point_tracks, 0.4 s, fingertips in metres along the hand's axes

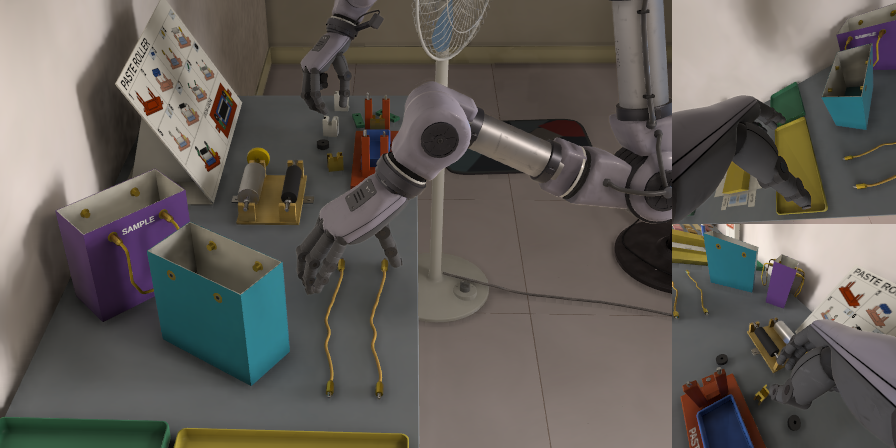R -8 -239 1914, 18 92 34, -85 32 -42, 31, tips 15 24 124, 22 69 126, 5 70 125, -11 40 65, -27 38 59. L 20 54 1241, 3 82 57, 98 -14 15, 96, tips 15 12 123, 26 -105 124, 5 -106 125, -16 -106 122, -40 -102 103. Base. Camera 1041, -3 -82 -57
0: (320.0, 44.0, 1.873)
1: (341.9, 99.9, 1.925)
2: (320.3, 106.7, 1.903)
3 thumb: (0.015, 0.024, 0.124)
4 index: (0.022, 0.069, 0.126)
5 middle: (0.005, 0.070, 0.125)
6 ring: (-0.011, 0.040, 0.065)
7 little: (-0.027, 0.038, 0.059)
10: (348.0, 186.9, 1.173)
11: (393.8, 258.2, 1.250)
12: (306.3, 271.5, 1.233)
13 thumb: (0.015, 0.012, 0.123)
14 index: (0.026, -0.105, 0.124)
15 middle: (0.005, -0.106, 0.125)
16 ring: (-0.016, -0.106, 0.122)
17 little: (-0.040, -0.102, 0.103)
base: (0.000, 0.000, 0.000)

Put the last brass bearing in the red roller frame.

0: (312.1, 51.3, 1.868)
1: (336.1, 104.2, 1.929)
2: (319.3, 113.7, 1.898)
4 index: (0.022, 0.069, 0.125)
6 ring: (-0.011, 0.040, 0.066)
10: (348.1, 187.0, 1.173)
11: (393.9, 258.3, 1.250)
12: (306.4, 271.6, 1.233)
